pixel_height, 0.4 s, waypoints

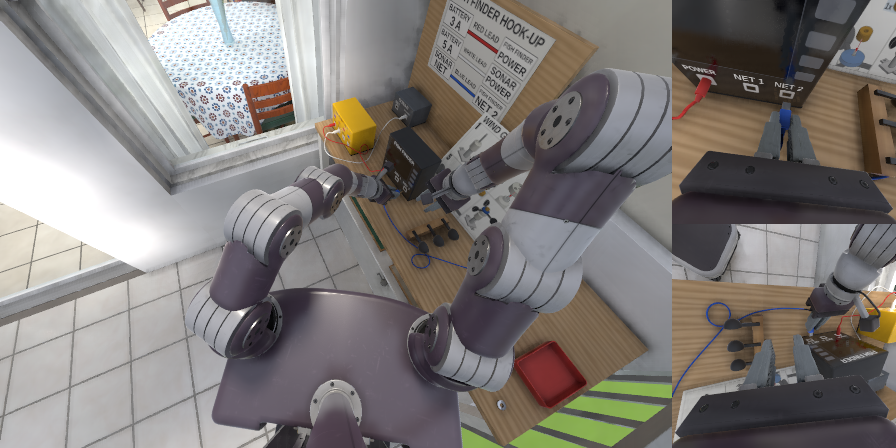R 254 593 402, -20 93 29, -56 -35 75, 28. L 211 756 554, 67 66 35, 46 0 -89, 15. Base. Camera 807, 0 87 49, 100 0 0

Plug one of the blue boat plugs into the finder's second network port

R433173236525544507500 L392192051500500500485 B500500500
